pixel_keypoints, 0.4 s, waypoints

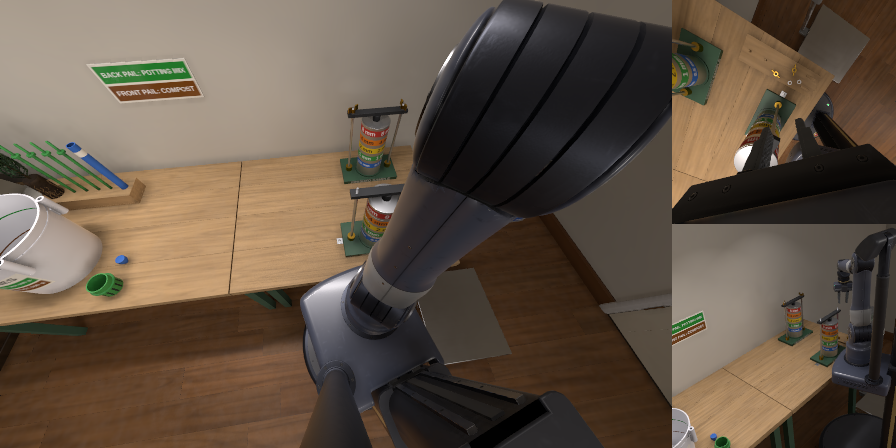R 278 -128 564, -1 48 87, 80 53 -28, 34. Base. Head -23 61. Camera 1555, 0 -49 -87

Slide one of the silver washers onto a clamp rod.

R626434732598471682616475703 B500500500
